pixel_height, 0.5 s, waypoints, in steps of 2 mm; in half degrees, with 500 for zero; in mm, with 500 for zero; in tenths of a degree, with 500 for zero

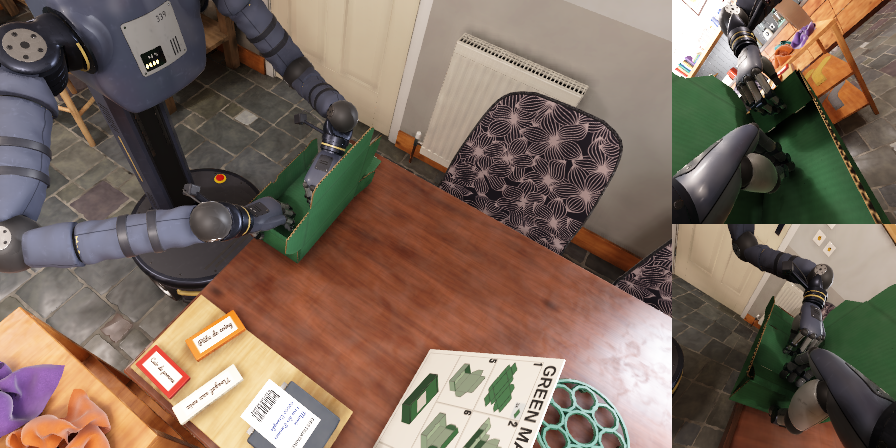R -103 812 508, 10 99 10, 69 -14 71, 42, tips 15 21 124, 21 76 125, 4 80 125, -13 79 121, -28 76 110. L -1 846 605, -1 98 -22, 41 20 89, 0, tips 13 -48 122, 22 -48 125, 4 -49 124, -13 -51 121, -27 -53 109. Base. Camera 1612, 5 84 54, 100 -6 0

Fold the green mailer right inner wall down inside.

R269227399500500501482t500506499i500495500m500495499r500499500l500496500 L314206372503500500500t506475486i498515491m501508495r500500500l500499500 B500500500
